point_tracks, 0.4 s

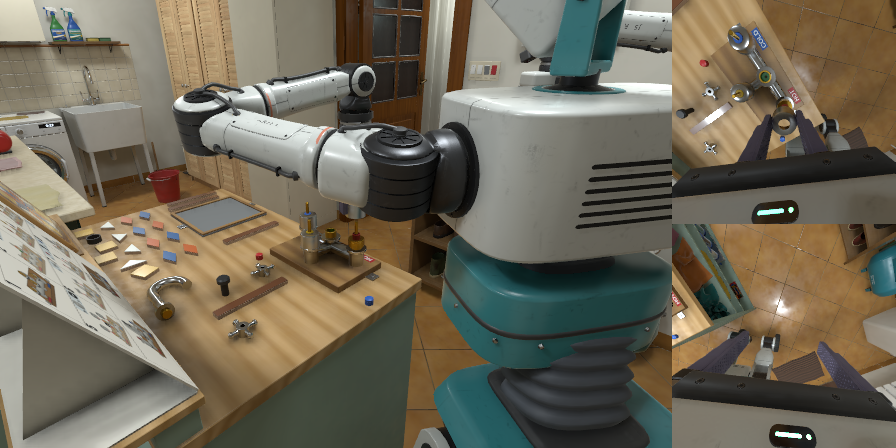R 461 -168 862, 2 91 42, 98 -10 16, 128. L 43 -40 834, 2 91 42, 94 -16 31, 44. Base. Camera 481, -2 -91 -42
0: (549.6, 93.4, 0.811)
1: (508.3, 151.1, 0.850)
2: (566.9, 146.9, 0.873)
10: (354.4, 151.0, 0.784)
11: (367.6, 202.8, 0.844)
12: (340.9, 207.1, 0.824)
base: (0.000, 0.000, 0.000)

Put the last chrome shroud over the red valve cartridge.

0: (549.6, 93.4, 0.811)
1: (508.3, 151.1, 0.850)
2: (566.8, 146.9, 0.873)
10: (355.3, 152.7, 0.787)
11: (366.4, 204.4, 0.846)
12: (343.9, 208.1, 0.829)
